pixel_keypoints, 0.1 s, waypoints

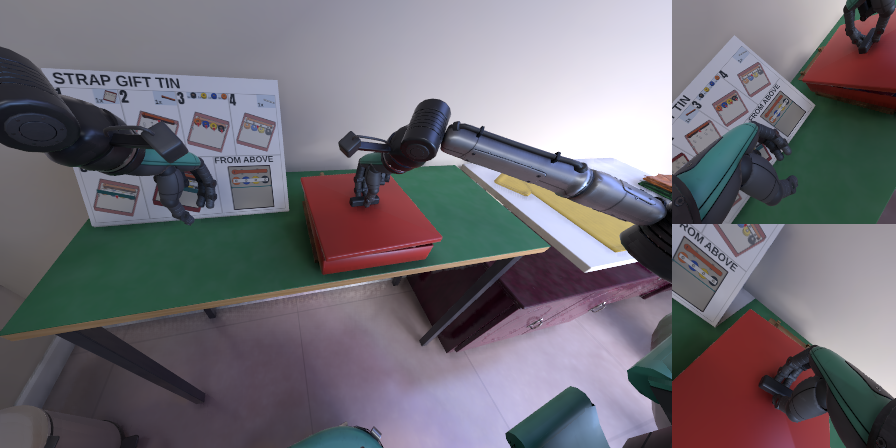R 66 -59 511, -9 71 69, -23 -69 68, 12, tips 15 33 124, 25 60 126, 7 61 125, -10 43 56, -22 42 51. L -242 -26 388, -10 72 69, -16 67 -72, 30, tips 15 -24 124, 24 -70 125, 6 -69 125, -10 -40 66, -21 -39 60. Base. Head -22 30. Camera 393, 9 -72 -69

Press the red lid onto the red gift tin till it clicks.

R537384508528462513526455498t504529488i496486494m498487493r500499500l500500500 L333376500351492495370463505t500500500l499500499 B500500500 E502499
